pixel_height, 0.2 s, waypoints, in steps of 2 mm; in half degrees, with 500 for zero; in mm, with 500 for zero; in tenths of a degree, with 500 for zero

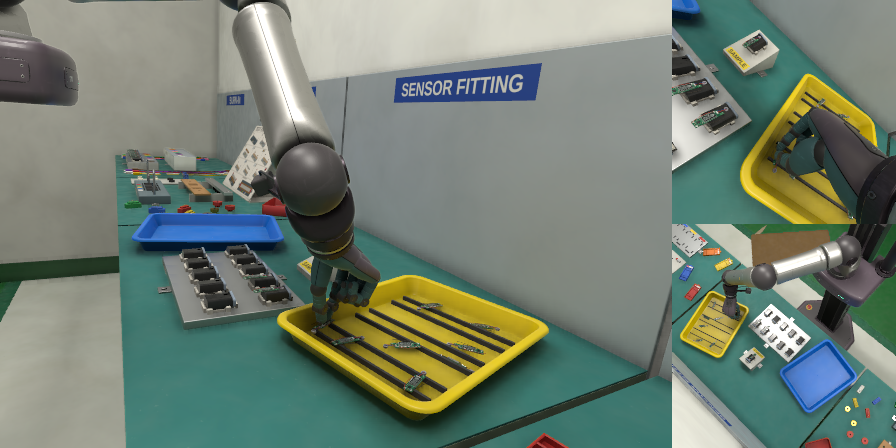R 6 264 557, -16 98 8, 64 4 77, 0, tips 14 38 124, 17 52 125, 6 44 67, -10 40 59, -21 40 53. Base. Camera 1096, 2 23 97, 100 -7 0

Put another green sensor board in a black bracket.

R326305422t501505499i501496499m500500498r500501498l500501498 B500500500
